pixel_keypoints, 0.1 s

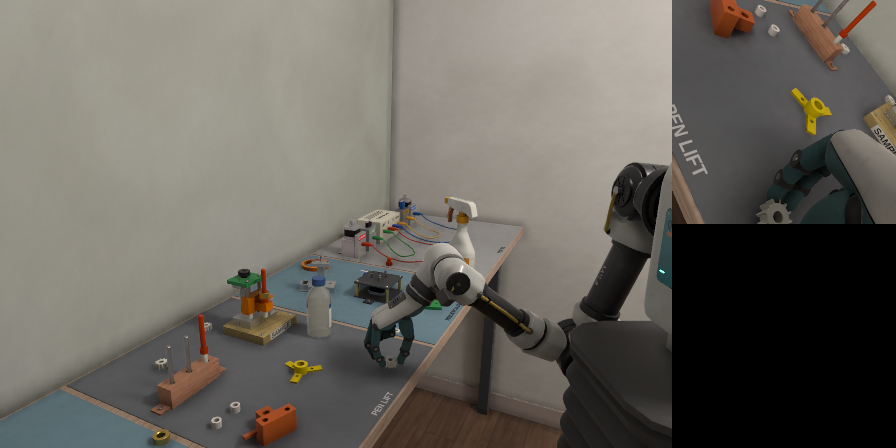R 110 272 1023, 1 96 26, -100 2 -2, 22, tips 15 27 124, 24 63 126, 6 64 125, -9 41 58, -21 40 53. Base. Camera 567, -1 -96 -26

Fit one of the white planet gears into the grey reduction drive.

R555581497560665495546663499t501508499i499496498m500498499r499501499l500500500 B500500500
